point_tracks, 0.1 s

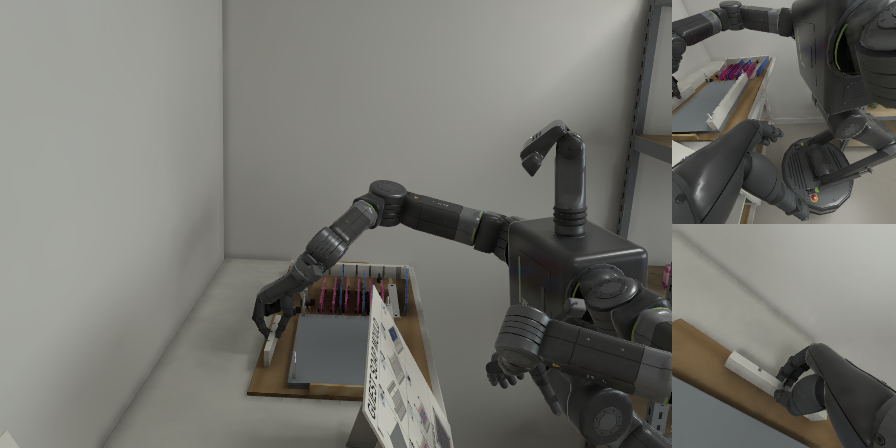R -137 236 1491, -7 97 24, -100 -7 1, 6, tips 14 37 124, 22 58 125, 4 58 124, -10 43 56, -22 42 51. L 342 287 1174, 45 81 38, 31 25 -92, 96, tips 15 12 123, 21 -106 124, 4 -106 125, -13 -107 122, -28 -104 102. Base. Camera 659, 4 -97 -25
0: (274.8, 278.9, 1.463)
1: (278.0, 331.6, 1.491)
2: (266.4, 330.7, 1.492)
3: (0.014, 0.037, 0.124)
4: (0.022, 0.058, 0.125)
5: (0.004, 0.058, 0.124)
6: (-0.010, 0.043, 0.056)
7: (-0.022, 0.042, 0.051)
10: (509.9, 337.9, 1.129)
11: (554.7, 407.2, 1.121)
12: (515.7, 374.8, 1.227)
13: (0.015, 0.012, 0.123)
14: (0.021, -0.106, 0.124)
15: (0.004, -0.106, 0.125)
16: (-0.013, -0.107, 0.122)
17: (-0.028, -0.104, 0.102)
base: (0.000, 0.000, 0.000)

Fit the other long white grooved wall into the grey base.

0: (274.9, 280.4, 1.464)
1: (276.9, 332.9, 1.492)
2: (267.8, 332.3, 1.492)
3: (0.015, 0.048, 0.120)
4: (0.021, 0.053, 0.123)
5: (0.007, 0.052, 0.121)
7: (-0.021, 0.042, 0.052)
10: (510.0, 337.9, 1.129)
11: (554.7, 407.2, 1.121)
12: (515.8, 374.8, 1.227)
